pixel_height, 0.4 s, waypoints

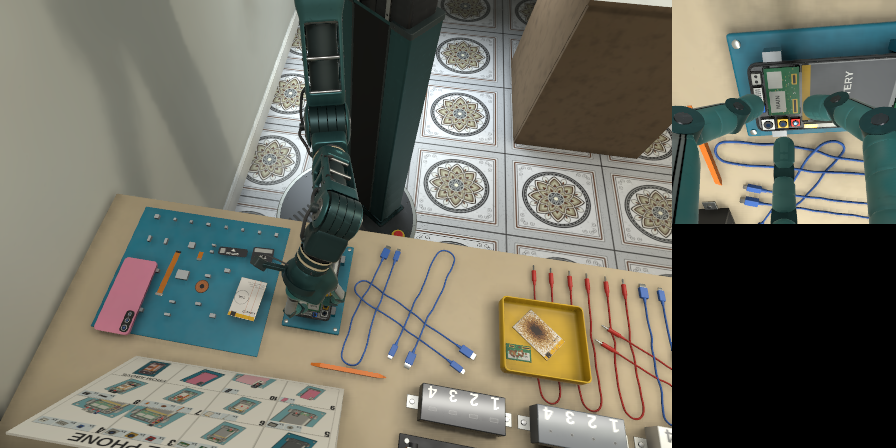R -56 794 273, 0 100 0, 69 0 72, 36, tips 0 -27 153, 23 13 152, -22 13 152. Base. Camera 860, -1 88 48, 100 1 0

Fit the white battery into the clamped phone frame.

R312296066500497500504t500499500i502501500m498501500 B500500500
